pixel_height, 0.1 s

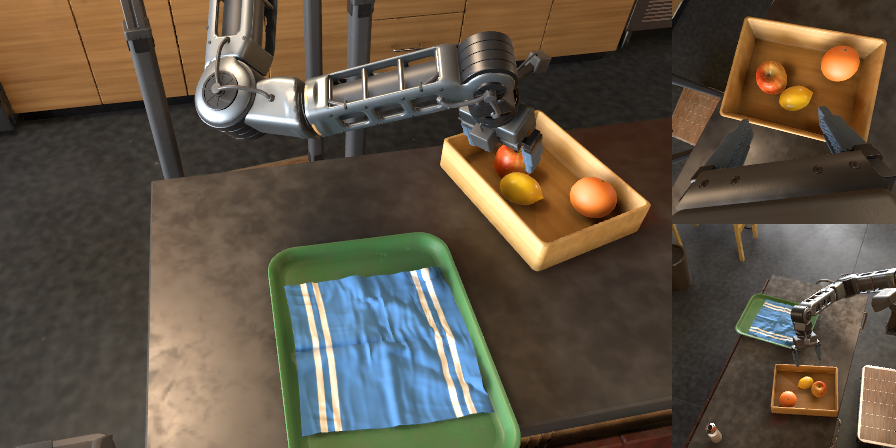R 268 612 751, 34 87 35, 74 -2 -67, 92. Camera 750, 0 72 69, 100 0 0

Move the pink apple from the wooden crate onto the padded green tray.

R512136132497487506500
